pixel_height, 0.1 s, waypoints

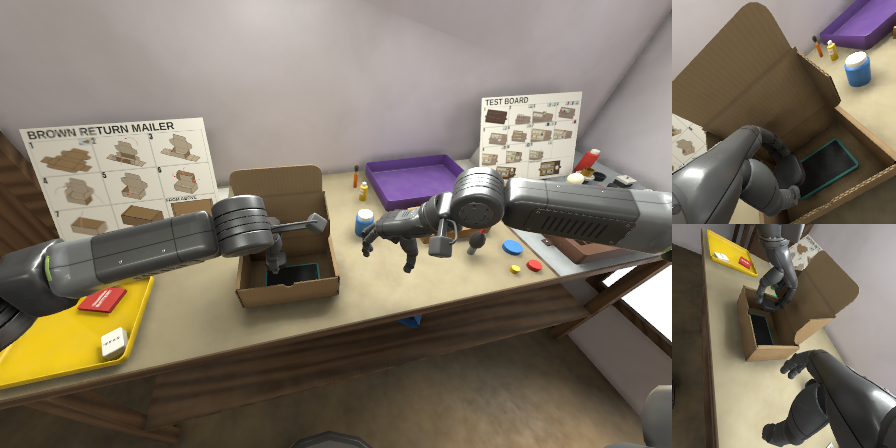R 117 424 343, 0 100 0, -85 0 53, 74, tips 15 2 124, 24 91 126, 6 91 125, -10 40 66, -22 39 59. L -125 437 351, 0 100 0, 17 0 -98, 41, tips 15 -19 124, 23 -76 125, 6 -76 125, -10 -43 56, -22 -42 51. Base. Camera 540, 1 69 73, 100 -2 0

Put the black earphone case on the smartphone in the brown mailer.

R386257116500500500501t500501500i500499500m500499500r500500499l500500500 L278271033501500500485t501486498i500506498m500508498r500500500l500500500 B500500500
